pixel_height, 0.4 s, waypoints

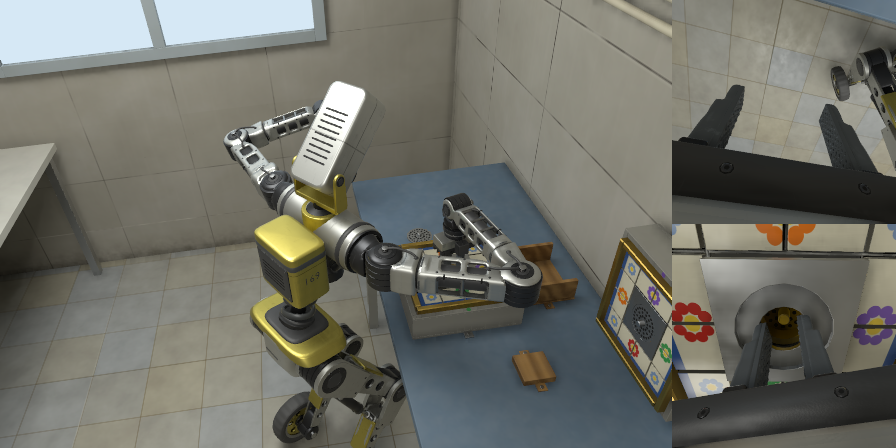R 249 1057 1146, 0 100 0, 93 0 36, 25. L -102 998 1624, 0 100 0, 13 0 -99, 70. Base. Camera 1161, -5 61 79, 100 8 0

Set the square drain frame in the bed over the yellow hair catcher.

R452270088500501500510 L327166162 B500500500
